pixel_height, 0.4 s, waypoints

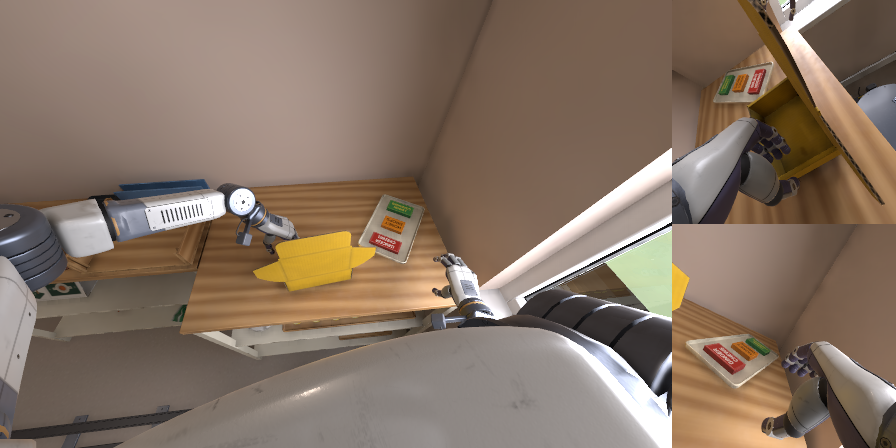R 297 616 274, -9 85 52, 14 -51 85, 75, tips 15 2 124, 21 92 126, 4 92 125, -12 93 122, -27 94 107. L -169 595 346, -19 98 -11, -95 -21 -22, 34, tips 15 -22 125, 21 -71 125, 4 -71 126, -12 -72 122, -27 -74 109. Base. Head -18 53. Camera 739, 0 80 60, 100 0 0

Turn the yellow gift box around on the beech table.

R436274123500500500501t500500500r500500500l500500500 L283261071500500500501t500500500i500500500m500500499r500500500l500500500 B500500500
